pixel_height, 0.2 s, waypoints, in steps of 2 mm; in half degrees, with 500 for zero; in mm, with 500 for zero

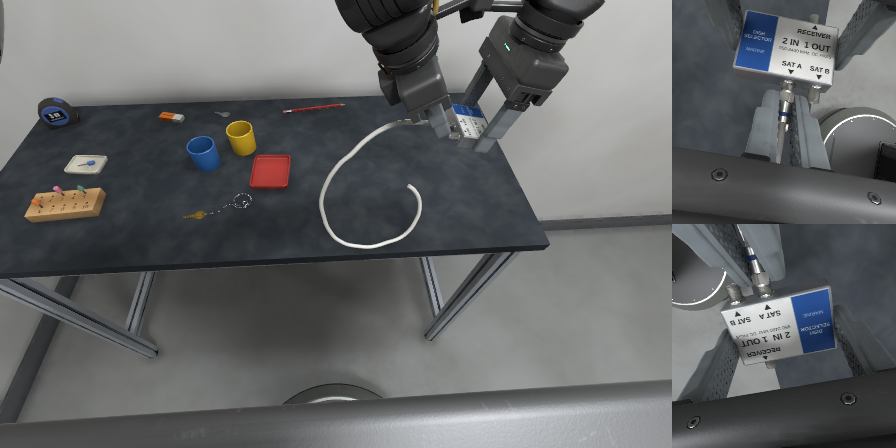R 201 298 381, -22 98 -1, -5 0 100, 74. L 148 291 373, 52 85 8, 4 8 -100, 10. Camera 1343, 0 82 57, 100 0 0

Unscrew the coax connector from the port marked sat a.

R474123522499500500490 L439123525439485497490
